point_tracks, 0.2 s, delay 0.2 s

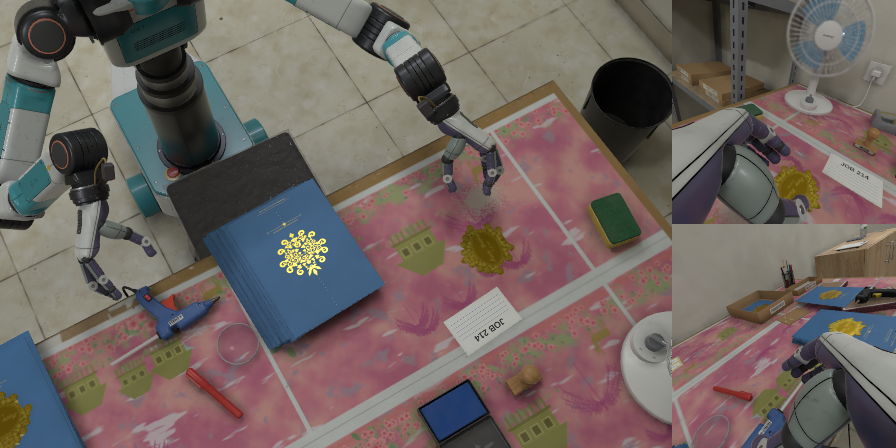R -349 81 1284, 67 62 40, -55 78 -28, 77, tips 15 3 122, 21 94 122, 4 96 123, -12 96 120, -28 96 101. L 242 -68 1363, -5 94 32, -100 -7 6, 47, tips 15 -17 122, 21 -79 123, 4 -79 123, -12 -81 120, -28 -82 106. Camera 1365, 0 -39 -92
0: (73.6, 227.0, 1.236)
1: (148.5, 248.0, 1.298)
2: (112.6, 293.5, 1.271)
3: (0.015, 0.003, 0.122)
4: (0.021, 0.094, 0.122)
5: (0.004, 0.096, 0.123)
6: (-0.012, 0.096, 0.120)
7: (-0.028, 0.096, 0.101)
10: (476.0, 119.8, 1.324)
11: (450.4, 184.1, 1.365)
12: (487.4, 186.6, 1.361)
13: (0.015, -0.017, 0.122)
14: (0.021, -0.079, 0.123)
15: (0.004, -0.079, 0.123)
16: (-0.012, -0.081, 0.120)
17: (-0.028, -0.082, 0.106)

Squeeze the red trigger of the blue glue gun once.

0: (100.3, 231.0, 1.258)
1: (163.3, 262.6, 1.335)
2: (121.2, 301.0, 1.297)
3: (0.015, 0.001, 0.122)
4: (0.021, 0.093, 0.122)
5: (0.004, 0.094, 0.123)
6: (-0.012, 0.095, 0.120)
7: (-0.029, 0.097, 0.101)
10: (491.4, 172.2, 1.312)
11: (467.1, 228.8, 1.381)
12: (505.5, 228.4, 1.377)
13: (0.015, -0.015, 0.122)
14: (0.021, -0.080, 0.123)
15: (0.004, -0.080, 0.123)
17: (-0.028, -0.082, 0.107)
